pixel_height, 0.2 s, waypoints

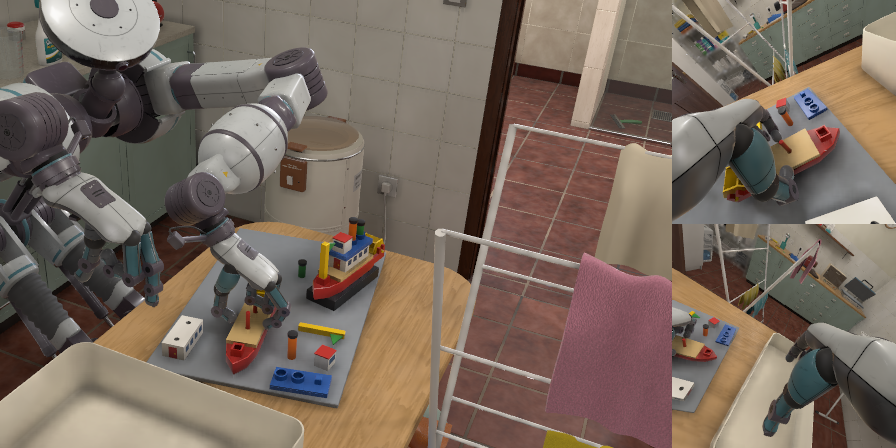R -270 620 930, 0 100 0, 91 0 -42, 71, tips 21 -7 153, 22 114 154, 8 54 93. L -102 846 1159, -2 100 -9, -98 0 18, 30, tips 24 -24 135, 25 -93 137, 9 -56 79. Camera 891, 3 48 88, 100 -7 0

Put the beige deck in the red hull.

R127268288500502500487t500509501i500490499m500500500 L249321049499501502502t498502503i499498503m500500500
